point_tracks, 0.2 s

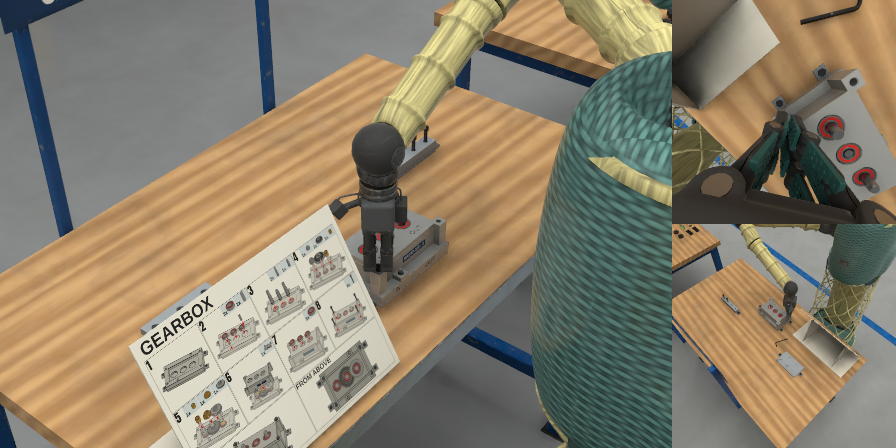R 74 64 1814, 2 80 60, 5 -60 80, 4. Base. Camera 1242, -2 -80 -60
0: (377.3, 203.9, 1.742)
1: (377.1, 263.5, 1.804)
2: (377.4, 255.1, 1.823)
base: (0.000, 0.000, 0.000)

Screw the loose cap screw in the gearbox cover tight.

0: (377.4, 203.8, 1.742)
1: (374.7, 262.4, 1.807)
2: (379.8, 256.0, 1.821)
